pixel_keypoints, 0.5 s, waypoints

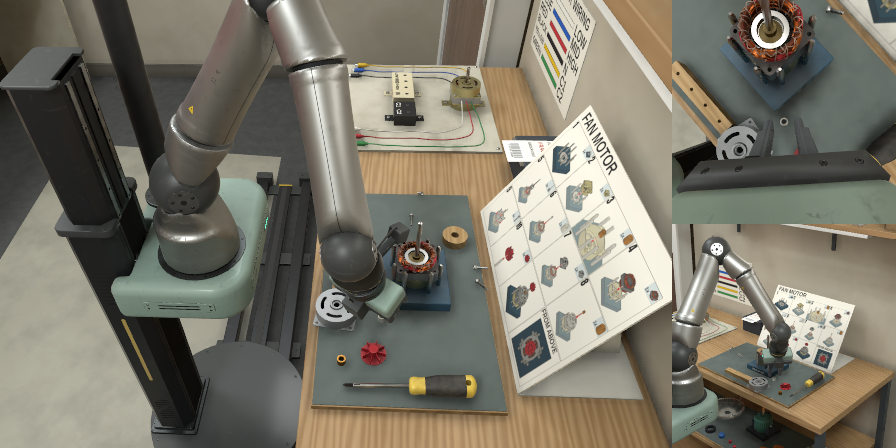R 74 143 933, 25 46 85, 77 43 -47, 29. Base. Camera 802, -2 -72 -69

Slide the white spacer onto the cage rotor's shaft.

R531593521533621519556642519 B500500500
